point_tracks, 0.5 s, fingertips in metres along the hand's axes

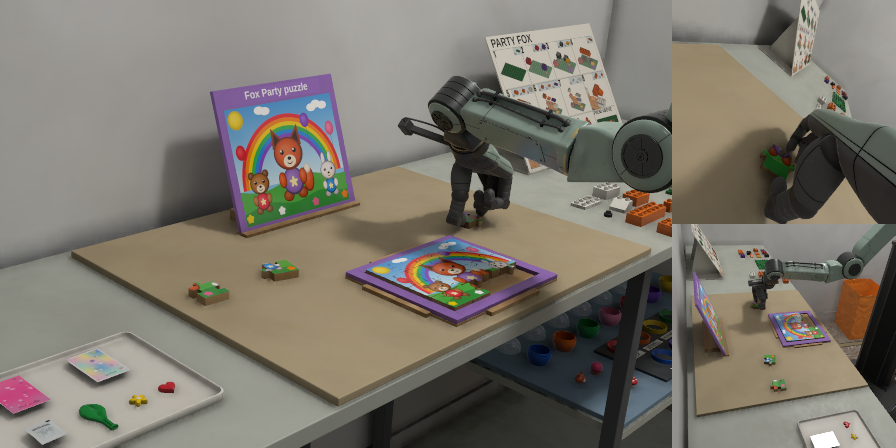R 235 -4 1685, -6 94 35, 62 -24 75, 30, tips 22 22 129, 22 90 130, 8 52 89, -13 48 80. Base. Camera 585, 6 -94 -35
0: (477.9, 154.2, 1.644)
1: (463.0, 224.0, 1.667)
2: (477.8, 217.2, 1.704)
3 thumb: (0.022, 0.022, 0.129)
4 index: (0.022, 0.090, 0.130)
5 middle: (0.008, 0.052, 0.089)
6 ring: (-0.013, 0.048, 0.080)
base: (0.000, 0.000, 0.000)

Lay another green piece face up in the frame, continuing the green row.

0: (477.7, 154.6, 1.644)
1: (463.9, 223.8, 1.670)
2: (476.6, 218.0, 1.702)
3 thumb: (0.022, 0.027, 0.128)
4 index: (0.022, 0.085, 0.130)
6 ring: (-0.013, 0.049, 0.079)
